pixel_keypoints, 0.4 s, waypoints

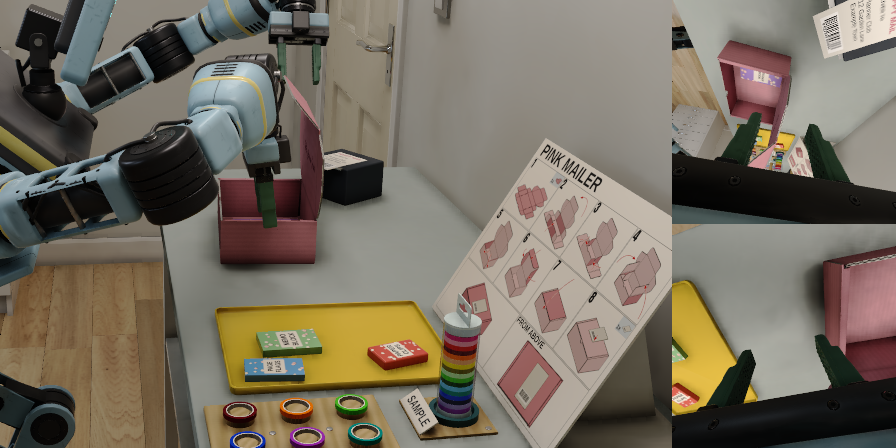R -106 -19 1506, 9 94 34, -18 -32 93, 68. L -68 -276 1837, 3 97 -22, 99 0 16, 51. Base. Camera 599, 5 -94 -33

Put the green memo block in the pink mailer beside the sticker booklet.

R441428396455568396444534402 L462191500 B500500500
